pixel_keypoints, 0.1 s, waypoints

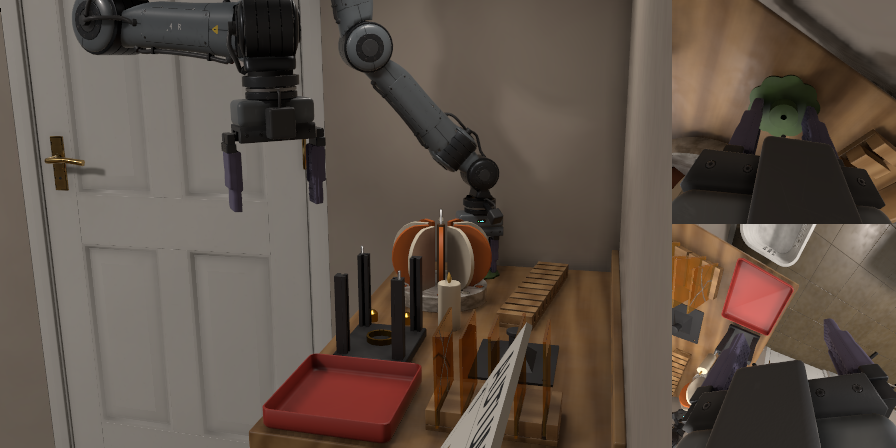R -75 -34 990, 3 97 23, -94 11 -33, 94. L 312 93 1717, 4 97 23, 100 -4 1, 50. Base. Camera 1310, -3 -97 -23

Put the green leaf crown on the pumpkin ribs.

R435315500 L641481500648561500634562500 B500500500
